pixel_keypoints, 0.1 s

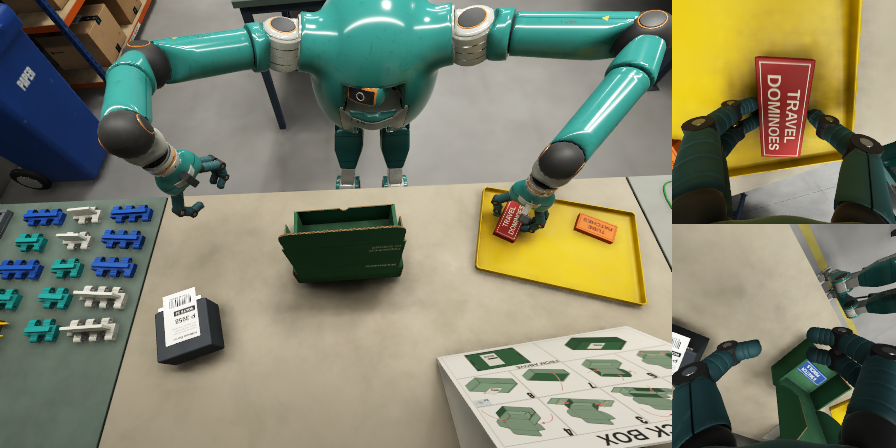R -276 -62 711, 19 31 93, 55 -82 17, 44, tips 0 -31 130, 12 30 131, -12 30 131. L 450 -15 826, 9 45 89, -84 -44 31, 53, tips 0 35 145, 12 -35 146, -12 -35 147. Base. Camera 785, -9 -45 -89

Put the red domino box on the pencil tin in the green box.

Rt500500500i500501500m500500500 L695453500662482498686498502t500496500i500504500m500504500 B500500500
